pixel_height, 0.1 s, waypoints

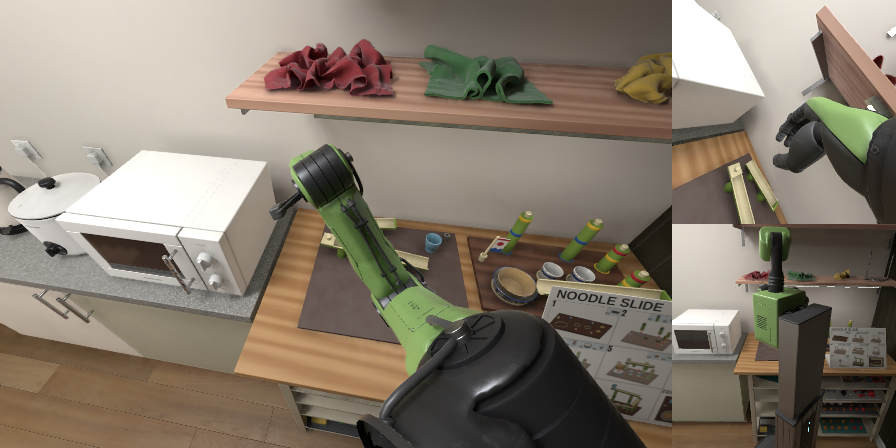R -50 380 480, 14 92 37, -43 -28 86, 20, tips 15 29 125, 24 64 126, 7 64 126, -10 40 66. Base. Head -40 45. Camera 776, 0 70 71, 100 0 0

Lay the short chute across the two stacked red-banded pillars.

R312195387500501500501t500499500i500501500m500499499r500500499 B500500500 E497498
